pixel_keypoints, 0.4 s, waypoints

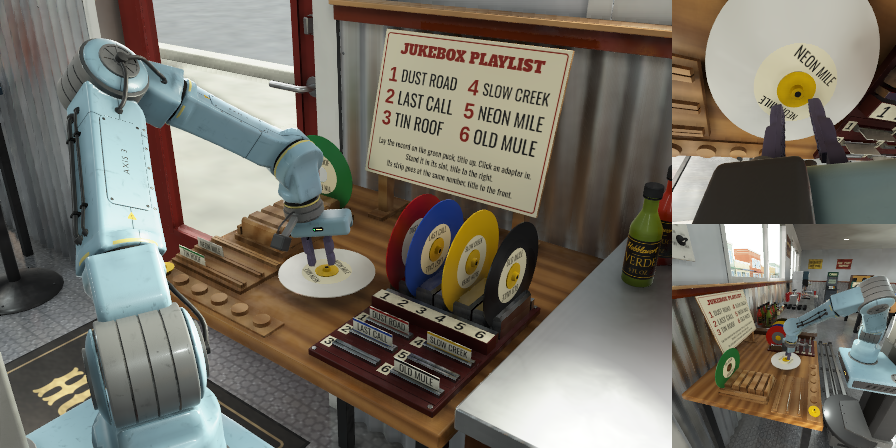R -38 61 1214, 17 88 44, 96 -6 -26, 24. Base. Camera 647, -3 -90 -44

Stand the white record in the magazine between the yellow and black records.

R412494476443572482464552485 B500500500
